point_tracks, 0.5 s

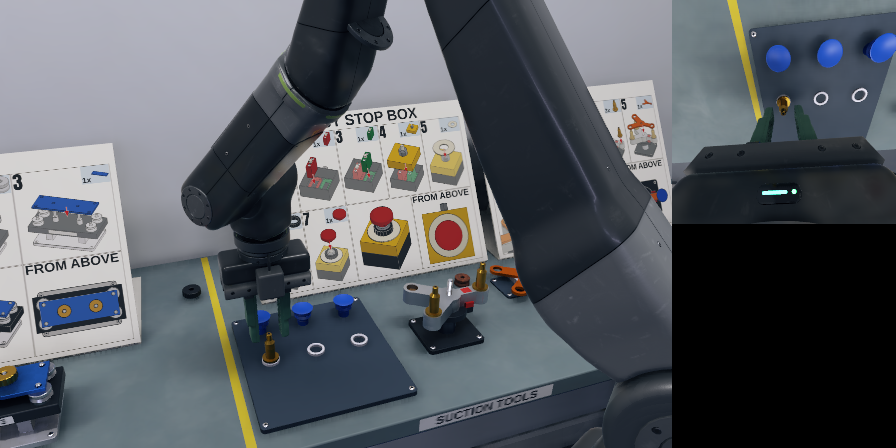R -91 143 782, 1 89 46, 95 -15 27, 30. Base. Camera 548, -1 -89 -46
0: (262.3, 251.3, 0.727)
1: (250.1, 331.3, 0.775)
2: (285.8, 324.0, 0.789)
base: (0.000, 0.000, 0.000)

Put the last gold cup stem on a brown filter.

0: (263.7, 266.7, 0.737)
1: (251.8, 344.6, 0.785)
2: (286.3, 337.4, 0.799)
